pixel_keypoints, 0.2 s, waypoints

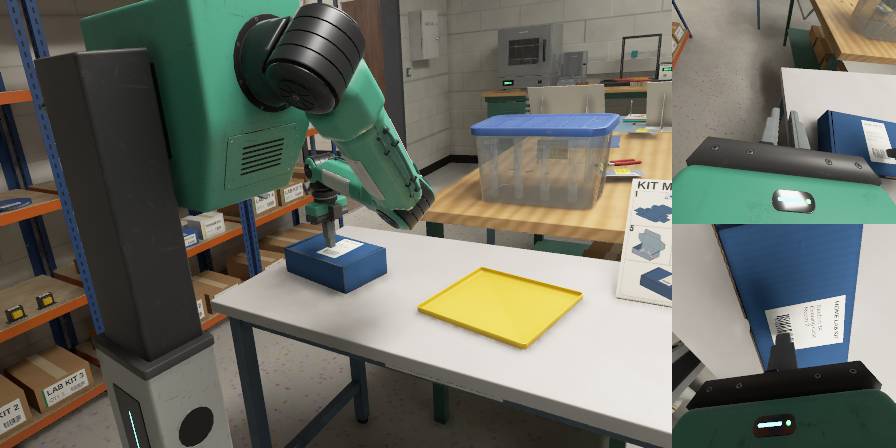R -15 50 1397, 10 94 32, 73 -29 62, 0. L -226 -90 1571, 66 30 69, 68 15 -72, 14. Base. Camera 590, -9 -94 -31

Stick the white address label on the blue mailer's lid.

R485444479481514470498504489 L394434500433456491418453509 B500500500
